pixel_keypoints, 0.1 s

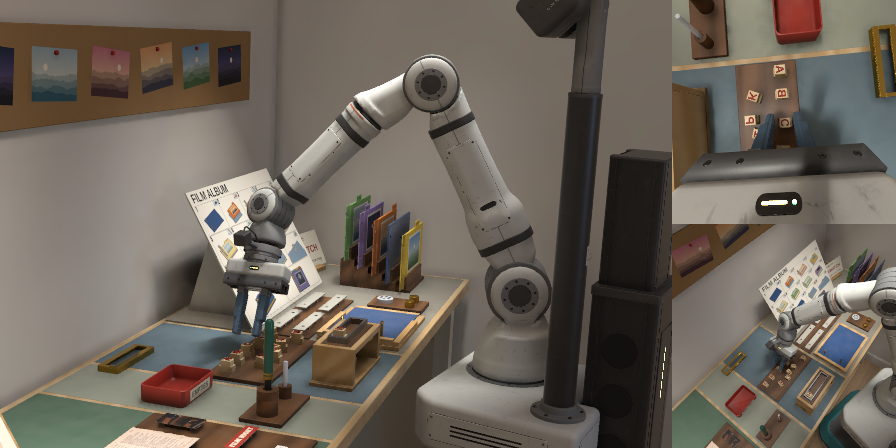R -159 187 1732, -17 95 -25, -95 -10 30, 27. Camera 581, 4 -98 -19

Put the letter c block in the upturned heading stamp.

R424570502423669502399664502
